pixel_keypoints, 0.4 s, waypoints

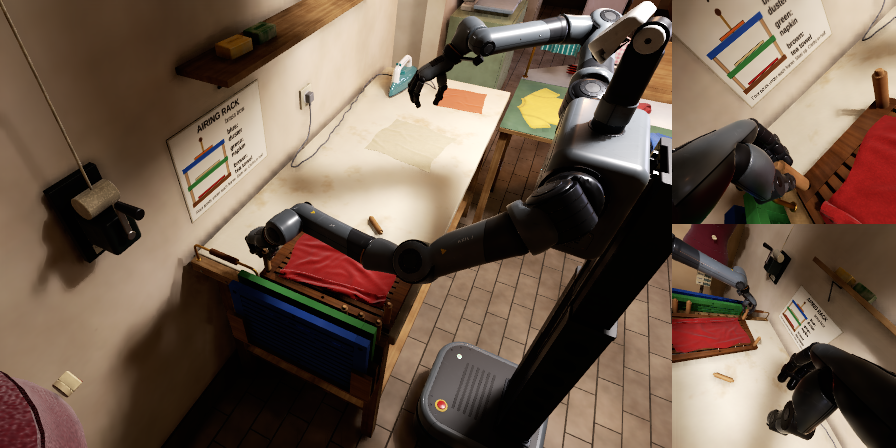R 279 -377 1305, -1 72 69, -99 8 -9, 40, tips 17 19 124, 26 75 125, 6 75 125, -15 75 121. L -206 89 1260, -1 70 71, 78 45 -43, 10, tips 17 -35 123, 25 -62 125, 6 -61 124, -14 -42 56. Base. Camera 1885, 0 -72 -69

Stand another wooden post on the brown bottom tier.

R596259500600315500579317500t500500500i500500500r500500500 L426502501433547503428541500t502474489i499514494m500513495r500500500 B500500500
